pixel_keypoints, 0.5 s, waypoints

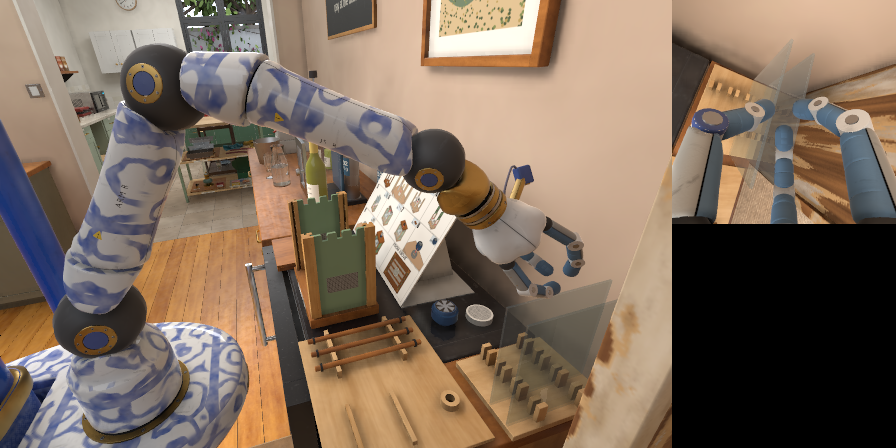R 305 70 478, 76 57 30, 14 30 -94, 20, tips 0 -18 147, 16 9 147, -15 9 146. Base. Camera 539, -6 -90 -44

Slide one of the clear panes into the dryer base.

R679521526717581527741602521t500500500i500500499m500500500 B500500500
